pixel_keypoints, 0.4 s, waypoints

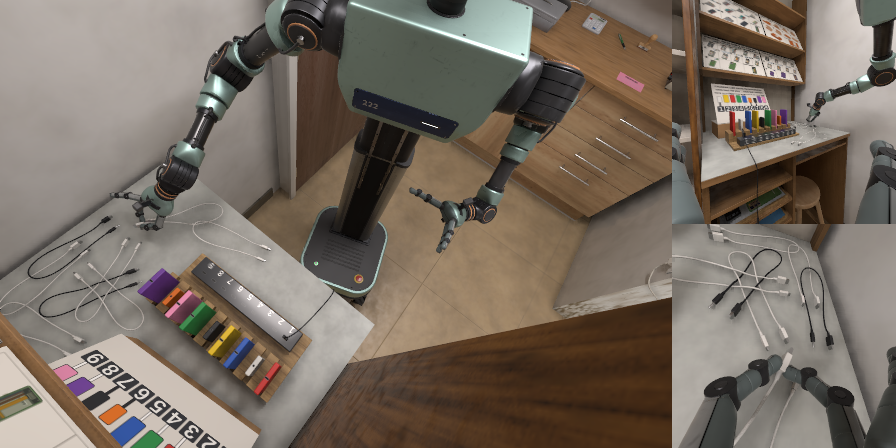R -570 -3 934, -71 55 44, -66 -74 -12, 47, tips 0 -10 145, 12 103 128, -12 5 143. L 256 -19 937, -91 11 -40, -29 -86 42, 126, tips 0 96 132, 12 -103 128, -12 -103 128. Base. Camera 1848, 12 -42 -90

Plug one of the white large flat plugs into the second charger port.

R294448340304497392286480394t500514493m500485492 L616483500t500500500i500500500m500500500 B500500500
